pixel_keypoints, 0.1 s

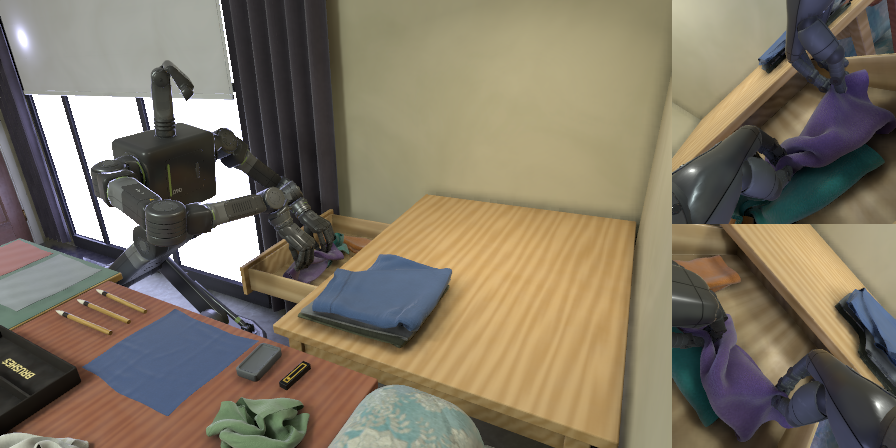R -108 122 1413, -9 89 44, 95 21 -23, 1, tips 19 38 124, 22 54 127, 9 52 125, -13 47 122, -28 49 109. L -54 91 1555, 20 94 28, -72 -5 69, 0, tips 18 -47 120, 19 -63 126, 4 -61 126, -13 -54 122, -28 -56 109. Base. Camera 1413, -7 -92 -40

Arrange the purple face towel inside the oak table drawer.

R466506500462557499466558500t503541476i496472486m497487493r500500500l500501500 L476489500482538499484539503t500483492i500520493m501509496r500500500l500499500 B500500500
